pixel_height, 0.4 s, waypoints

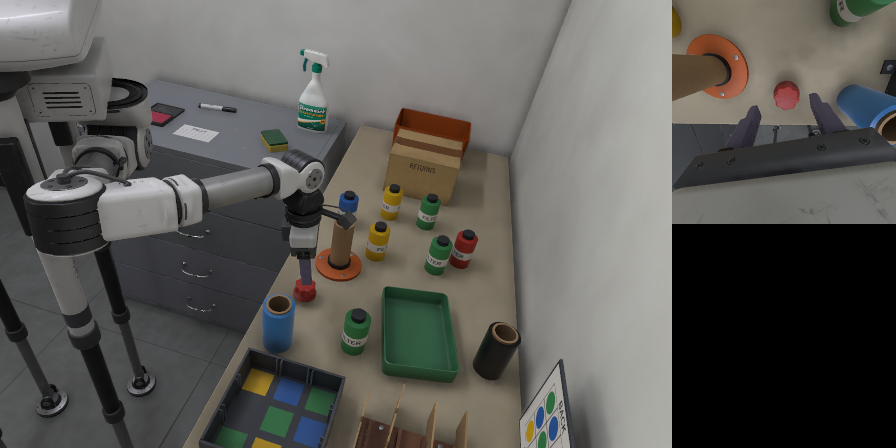R 12 650 689, 12 99 -1, -4 -1 -100, 68. Base. Camera 742, 7 61 79, 99 -11 0

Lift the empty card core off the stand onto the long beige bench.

R322228154498499468500 B500500500
